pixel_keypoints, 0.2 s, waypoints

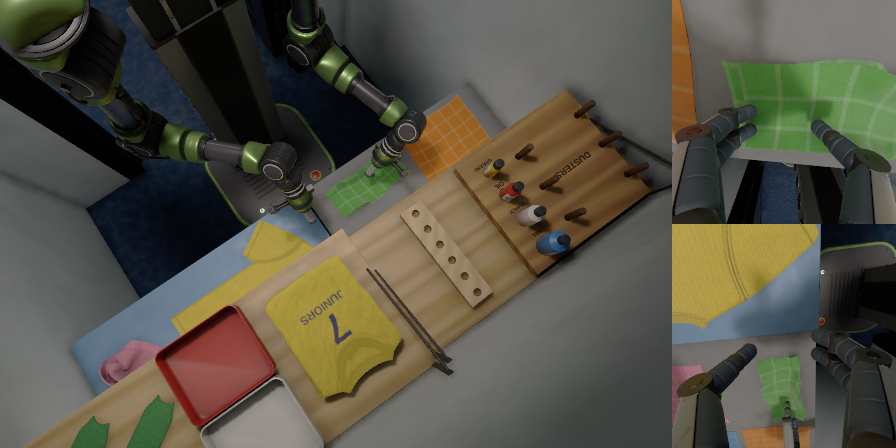R -98 -49 1297, 0 19 98, -56 -81 16, 60, tips 0 -39 145, 12 38 147, -12 38 147. L 145 -178 1426, 0 19 98, -80 59 -11, 60, tips 0 39 145, 12 -38 147, -12 -38 147. Base. Camera 1376, 0 -19 -98

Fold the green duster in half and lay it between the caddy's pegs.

R461457500474492499456454500t500500500i500500500m500500500 L548397509533428508555403508t500499500i500500500m500500500 B500500500
